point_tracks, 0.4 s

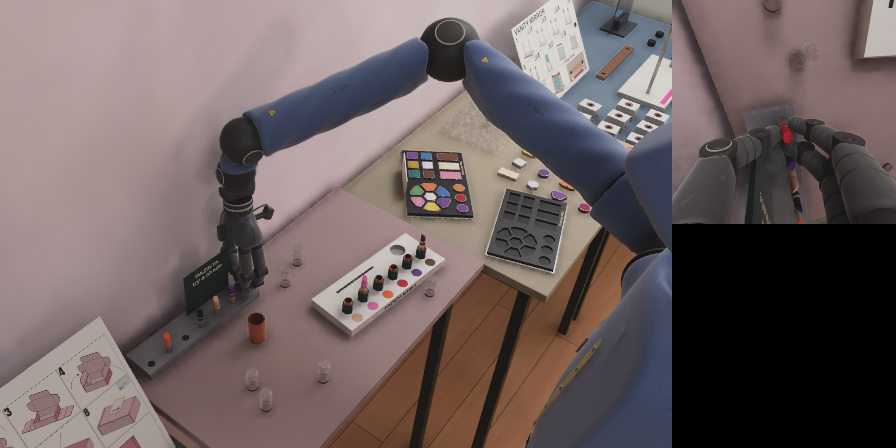R -201 120 1593, -2 85 53, 62 43 -66, 1, tips 0 -14 175, 15 14 178, -15 6 176. Camera 1211, 4 -75 -66
0: (239.0, 232.2, 1.529)
1: (239.3, 276.5, 1.600)
2: (244.7, 281.2, 1.586)
3: (0.000, -0.014, 0.175)
4: (0.015, 0.014, 0.178)
5: (-0.015, 0.006, 0.176)

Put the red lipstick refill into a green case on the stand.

0: (238.7, 230.5, 1.526)
1: (239.2, 275.2, 1.597)
2: (244.3, 279.6, 1.584)
3: (0.000, 0.007, 0.165)
4: (0.015, -0.007, 0.169)
5: (-0.015, -0.007, 0.169)
